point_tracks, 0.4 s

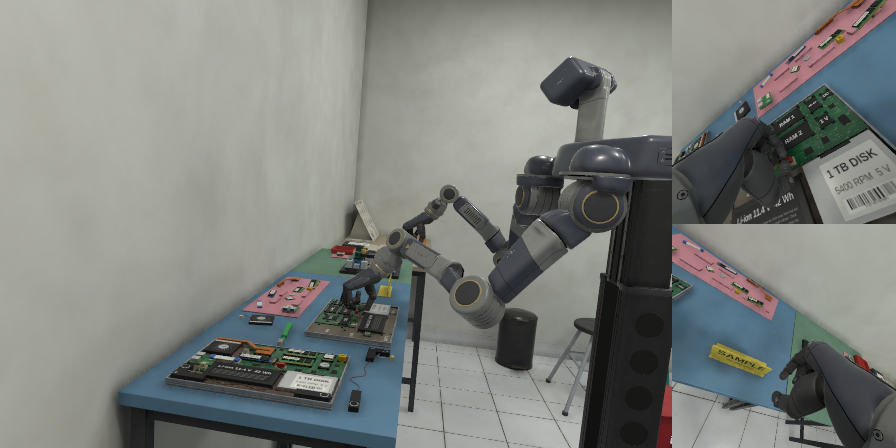R 271 88 1628, -7 99 10, -93 -10 36, 9, tips 15 29 124, 15 64 125, 7 43 74, -10 40 66, -22 39 59. L 55 248 1274, -6 99 11, 98 8 -15, 0, tips 18 -35 107, 19 -54 108, 7 -44 67, -10 -41 60, -21 -40 54. Base. Camera 404, 7 -99 -11
0: (413.4, 214.3, 1.615)
1: (414.7, 248.2, 1.622)
2: (406.6, 247.2, 1.633)
3: (0.015, 0.029, 0.124)
4: (0.015, 0.064, 0.125)
5: (0.007, 0.043, 0.074)
6: (-0.010, 0.040, 0.066)
7: (-0.022, 0.039, 0.059)
10: (357.8, 269.4, 1.261)
11: (358.4, 311.8, 1.272)
12: (351.3, 311.0, 1.275)
13: (0.018, -0.035, 0.107)
14: (0.019, -0.054, 0.108)
15: (0.007, -0.044, 0.067)
16: (-0.010, -0.041, 0.060)
17: (-0.021, -0.040, 0.054)
base: (0.000, 0.000, 0.000)

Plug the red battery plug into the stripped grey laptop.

0: (413.5, 214.3, 1.615)
1: (414.9, 248.1, 1.622)
2: (406.6, 247.1, 1.633)
3: (0.015, 0.030, 0.125)
5: (0.007, 0.042, 0.073)
7: (-0.021, 0.040, 0.058)
10: (357.3, 271.0, 1.262)
11: (357.9, 313.4, 1.273)
12: (350.8, 312.6, 1.276)
13: (0.018, -0.039, 0.105)
14: (0.020, -0.050, 0.106)
